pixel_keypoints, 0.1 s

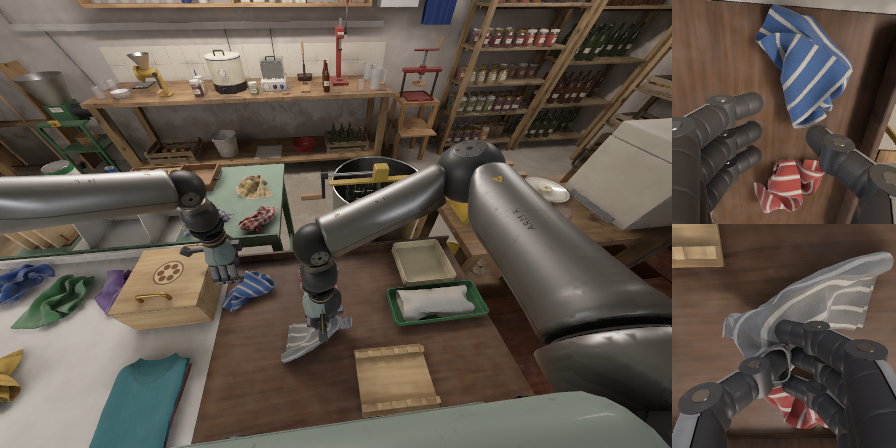R -31 253 613, 1 68 73, -99 12 -9, 0, tips 0 -6 143, 23 3 144, 0 12 147, -23 4 144. L -308 141 679, 0 69 72, -11 -72 69, 32, tips 0 26 145, 23 -24 147, 0 -24 147, -23 -24 147. Base. Camera 780, 0 -69 -73

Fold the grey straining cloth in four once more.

R486600477490630479486631480t500508496i500499500m500491497r500500500 L383531500400559495396577504t500500500i500500500m500500500r500500500 B500500500
